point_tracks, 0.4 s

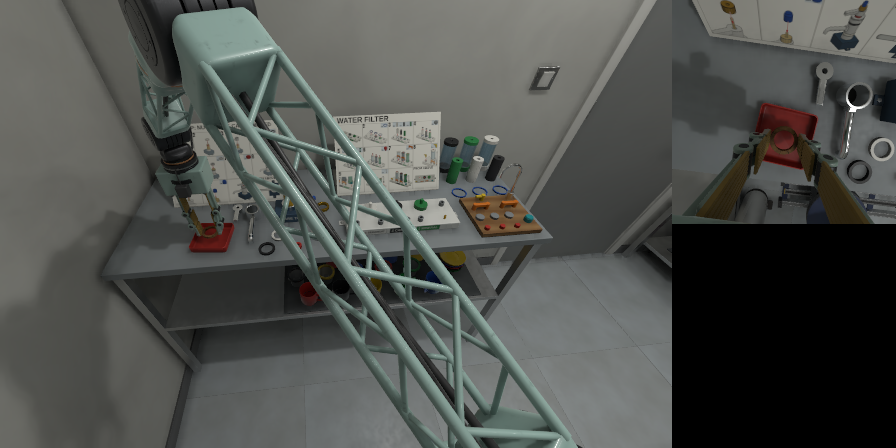R -419 10 964, 1 72 69, 99 -8 7, 52. Camera 737, 0 -72 -69
0: (195.3, 197.4, 0.882)
1: (196.2, 226.9, 0.962)
2: (218.8, 225.2, 0.967)

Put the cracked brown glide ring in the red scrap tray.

0: (196.6, 199.6, 0.887)
1: (198.5, 228.5, 0.968)
2: (218.2, 227.1, 0.972)
